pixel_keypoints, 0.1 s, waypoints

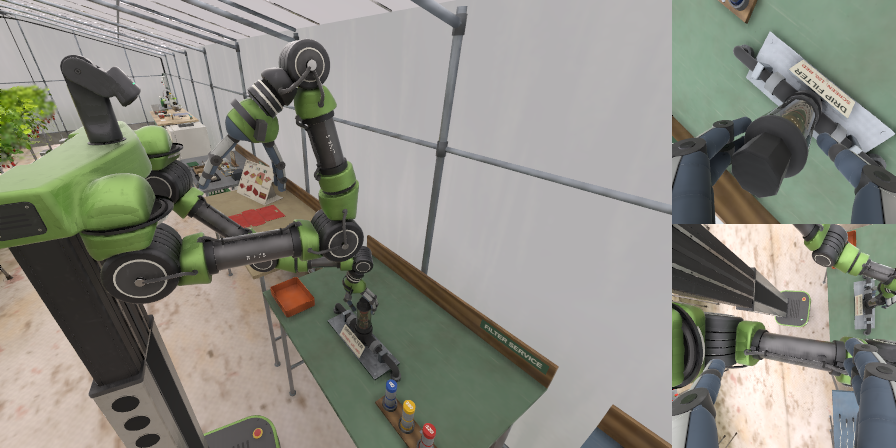R -176 -81 587, -28 81 51, 82 -7 56, 126, tips 0 -75 146, 12 74 147, -12 74 147. L 107 332 1198, 33 89 33, -84 11 53, 70, tips 0 45 145, 12 -43 147, -12 -43 147. Base. Camera 1051, -3 -87 -49

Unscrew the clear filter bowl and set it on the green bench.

R417344499368435498443436499i500500500m500500500 L526581516525616521527633478t500501501i500500500m500500500 B500500500
